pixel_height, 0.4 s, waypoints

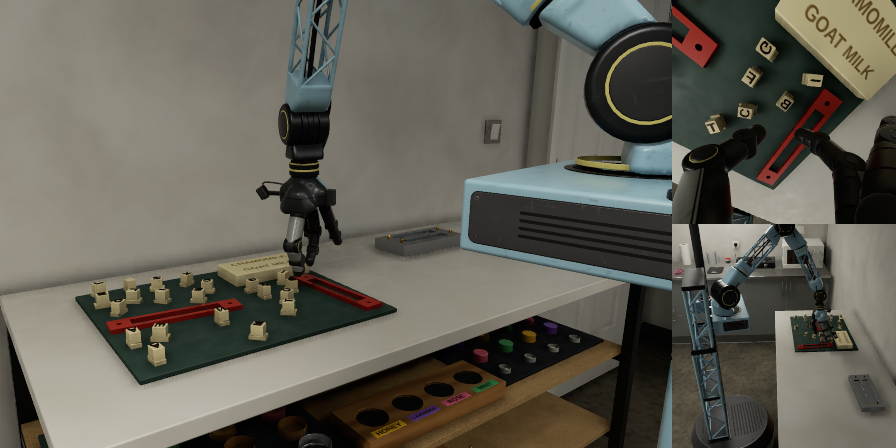R -59 312 1078, 1 100 5, 32 -5 95, 37, tips 0 -36 176, 30 123 159, 0 24 177, -30 123 159. Base. Camera 395, 0 21 98, 100 -2 0

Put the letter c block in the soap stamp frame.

R286269076500512500501t500504500i500502498m500505501r500502498 B500500500
